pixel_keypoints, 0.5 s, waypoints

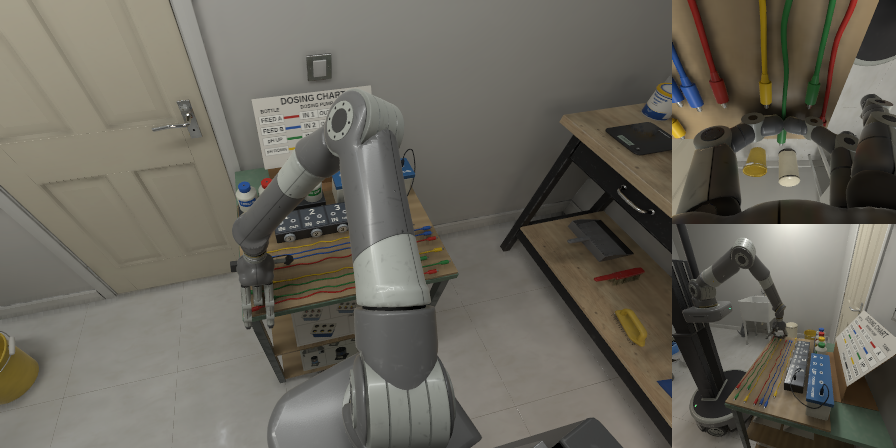R -237 205 982, -14 70 70, 23 71 -66, 0, tips 0 -13 158, 30 106 171, 0 9 159, -30 97 175. Base. Head -28 50. Camera 1666, 0 -64 -77

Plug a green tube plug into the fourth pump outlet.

R412558477t500507496i500495503m500489494r500498502
